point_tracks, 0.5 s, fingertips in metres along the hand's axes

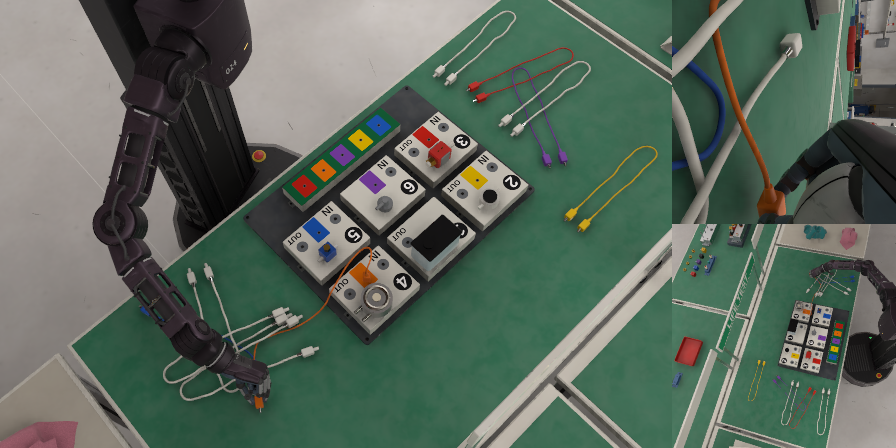R -159 359 1464, 15 92 37, 98 -17 3, 4, tips 12 27 104, 13 51 105, 5 37 55, -8 33 49, -18 34 44. Base. Camera 1486, -5 -44 -90
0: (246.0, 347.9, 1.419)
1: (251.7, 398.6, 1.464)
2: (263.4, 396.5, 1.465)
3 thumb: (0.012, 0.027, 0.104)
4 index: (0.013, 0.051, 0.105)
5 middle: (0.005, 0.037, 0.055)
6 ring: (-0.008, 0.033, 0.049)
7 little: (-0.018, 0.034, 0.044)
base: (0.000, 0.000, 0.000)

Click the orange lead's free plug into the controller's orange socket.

0: (249.4, 334.0, 1.327)
1: (258.3, 385.3, 1.380)
2: (268.5, 383.1, 1.380)
3 thumb: (0.014, 0.039, 0.100)
4 index: (0.015, 0.039, 0.101)
5 middle: (0.005, 0.037, 0.054)
6 ring: (-0.008, 0.034, 0.047)
7 little: (-0.018, 0.035, 0.043)
